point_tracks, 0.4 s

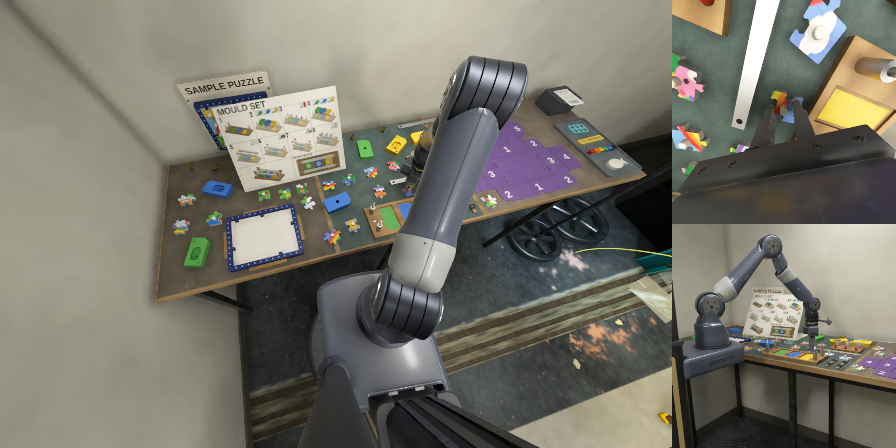R 290 -140 871, 1 47 88, 80 52 -29, 26. Base. Camera 733, 0 -47 -89
0: (419.6, 165.5, 0.765)
1: (404.3, 184.2, 0.877)
2: (414.9, 189.9, 0.864)
base: (0.000, 0.000, 0.000)

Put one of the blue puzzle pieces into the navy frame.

0: (419.5, 165.8, 0.766)
1: (406.5, 185.7, 0.876)
2: (412.5, 188.9, 0.868)
